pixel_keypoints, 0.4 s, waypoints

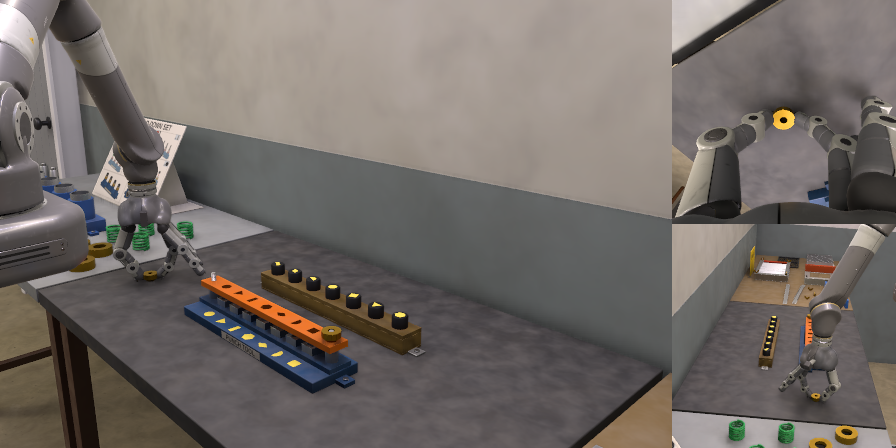R -418 104 1431, 1 96 28, 97 -8 24, 24, tips 0 -25 175, 30 106 171, 0 22 178, -30 109 170. Camera 1382, 0 -96 -29

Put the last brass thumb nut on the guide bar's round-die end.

R319477476316558475330554478t500507497i500491504m500489497r500489505
